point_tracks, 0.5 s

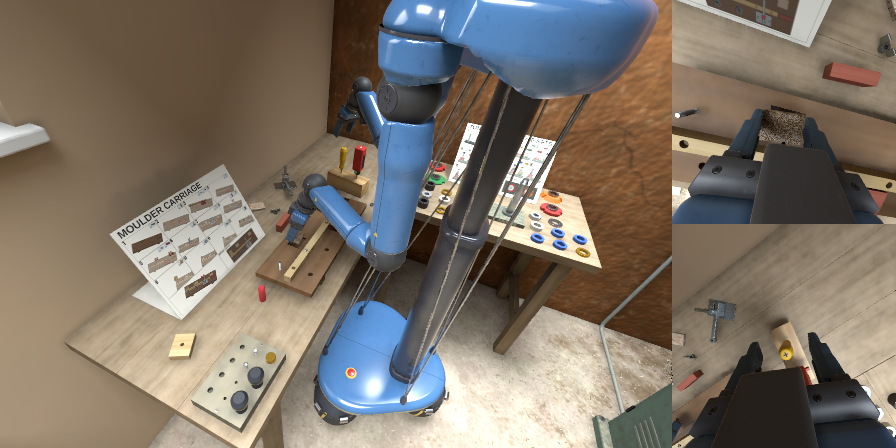R 29 -406 1385, -32 53 79, 74 -38 56, 66. L -146 28 1105, -37 65 67, 30 -59 74, 59. Base. Camera 814, 8 -78 -63
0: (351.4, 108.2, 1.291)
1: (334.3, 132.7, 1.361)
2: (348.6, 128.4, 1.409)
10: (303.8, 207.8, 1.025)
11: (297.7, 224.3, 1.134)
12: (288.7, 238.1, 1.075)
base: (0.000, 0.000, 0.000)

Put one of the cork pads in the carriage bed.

0: (351.5, 108.2, 1.291)
1: (334.3, 132.6, 1.361)
2: (348.6, 128.4, 1.409)
10: (305.0, 209.4, 1.039)
11: (298.5, 226.3, 1.145)
12: (289.4, 237.5, 1.094)
